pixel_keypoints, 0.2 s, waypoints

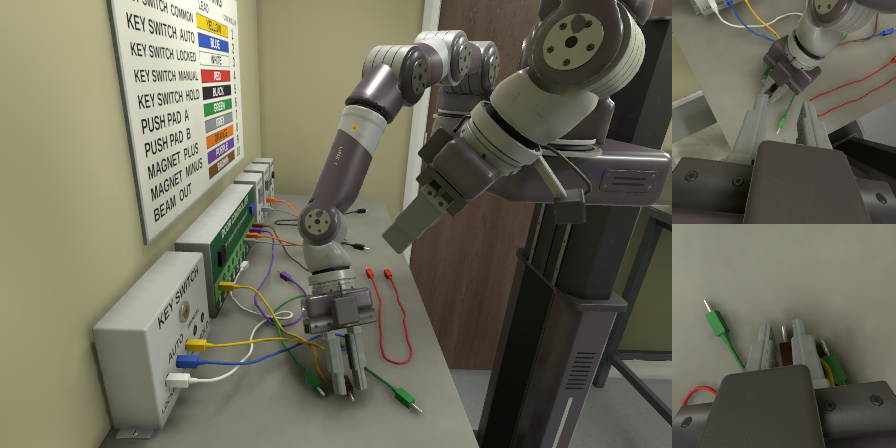R 18 218 530, 17 97 -20, -95 10 -30, 19. L 78 8 427, -50 62 60, 57 -29 77, 31. Base. Camera 419, 4 -93 -36

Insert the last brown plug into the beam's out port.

R497604512523728512497737512 L648392501578500500559521499 B500501500
